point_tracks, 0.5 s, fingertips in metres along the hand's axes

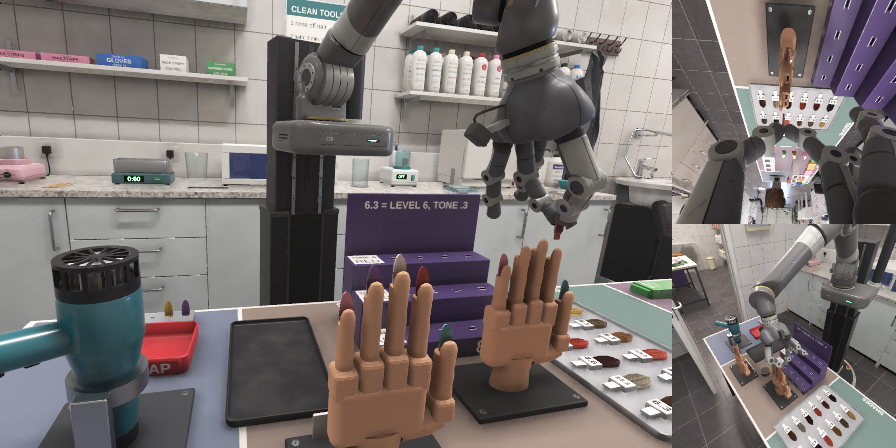R 292 -19 494, 35 89 29, -25 -21 94, 0, tips 0 -11 175, 30 94 176, 0 8 178, -30 103 173. Camera 342, 5 -97 -22
0: (539.9, 120.1, 0.459)
1: (563.6, 210.2, 0.485)
2: (551.2, 207.6, 0.503)
3 thumb: (0.000, -0.011, 0.175)
4 index: (0.030, 0.094, 0.176)
5 middle: (0.000, 0.008, 0.178)
6 ring: (-0.030, 0.103, 0.173)

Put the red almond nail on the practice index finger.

0: (538.9, 121.7, 0.460)
1: (562.9, 211.5, 0.485)
2: (550.6, 208.8, 0.504)
3 thumb: (0.000, 0.005, 0.166)
5 middle: (0.000, -0.019, 0.162)
6 ring: (-0.030, 0.108, 0.170)
